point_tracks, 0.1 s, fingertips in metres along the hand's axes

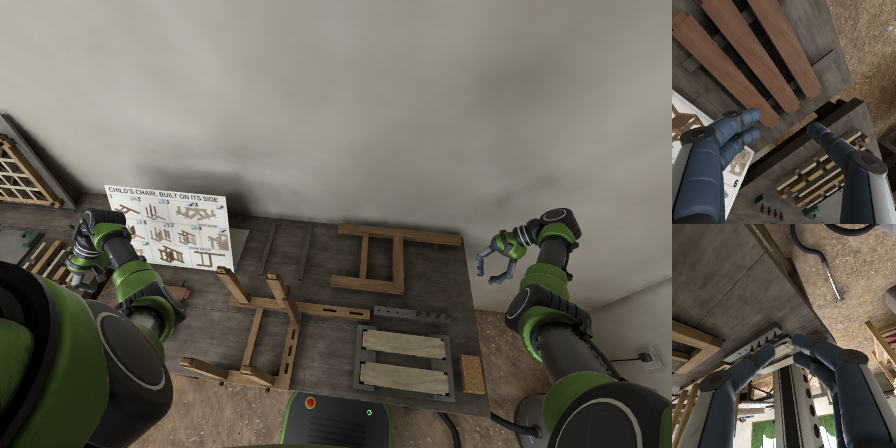R 469 159 870, -29 84 46, 76 49 -42, 18, tips 0 -18 146, 12 17 146, -12 17 146. L -695 175 850, -19 66 72, -71 41 -57, 51, tips 0 35 146, 12 -34 147, -12 -34 147. Base. Head 8 55. Camera 1770, 0 -57 -82
0: (508.9, 243.0, 0.815)
1: (480.6, 270.9, 0.878)
2: (492.7, 277.8, 0.863)
3 thumb: (0.000, -0.018, 0.146)
4 index: (0.012, 0.017, 0.146)
5 middle: (-0.012, 0.017, 0.146)
10: (87.2, 258.2, 0.763)
11: (90.7, 287.4, 0.829)
12: (118.5, 274.9, 0.870)
13 thumb: (0.000, 0.035, 0.146)
14 index: (0.012, -0.034, 0.147)
15 middle: (-0.012, -0.034, 0.147)
base: (0.000, 0.000, 0.000)
head: (0.139, 0.961)

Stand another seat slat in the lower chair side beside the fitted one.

0: (510.3, 244.1, 0.812)
1: (481.6, 271.8, 0.875)
2: (493.9, 279.0, 0.859)
5 middle: (-0.012, 0.016, 0.146)
10: (86.2, 259.3, 0.758)
11: (89.7, 288.5, 0.825)
12: (117.9, 275.8, 0.865)
14 index: (0.012, -0.034, 0.146)
15 middle: (-0.012, -0.034, 0.146)
